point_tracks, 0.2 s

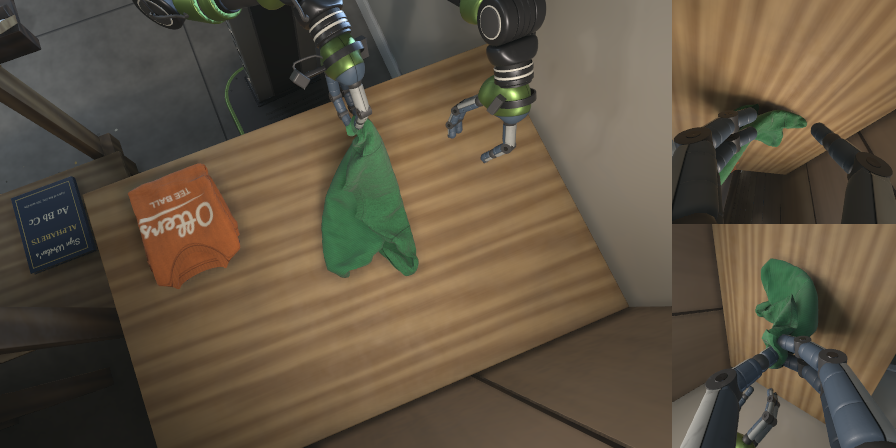R 33 -185 757, 22 62 75, -48 -60 64, 0, tips 0 -11 145, 12 2 147, -12 4 146. L 260 -157 824, -24 50 83, 69 69 -21, 59, tips 0 39 145, 12 -38 146, -12 -37 146. Base. Camera 973, 0 -19 -98
0: (339.5, 55.4, 0.667)
1: (356.7, 120.4, 0.751)
2: (351.0, 115.3, 0.764)
3: (0.000, -0.011, 0.145)
4: (0.012, 0.002, 0.147)
5: (-0.012, 0.004, 0.146)
10: (506.6, 94.5, 0.724)
11: (486.5, 154.8, 0.816)
12: (455.3, 127.8, 0.833)
13: (0.000, 0.039, 0.145)
14: (0.012, -0.038, 0.146)
15: (-0.012, -0.037, 0.146)
base: (0.000, 0.000, 0.000)

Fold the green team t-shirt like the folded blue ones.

0: (339.9, 52.6, 0.639)
1: (358.7, 121.4, 0.720)
2: (352.8, 116.3, 0.733)
3: (0.000, 0.012, 0.132)
4: (0.012, -0.017, 0.137)
5: (-0.012, -0.012, 0.138)
10: (505.4, 90.1, 0.733)
11: (483.4, 152.3, 0.820)
12: (452.2, 125.3, 0.837)
15: (-0.012, -0.038, 0.146)
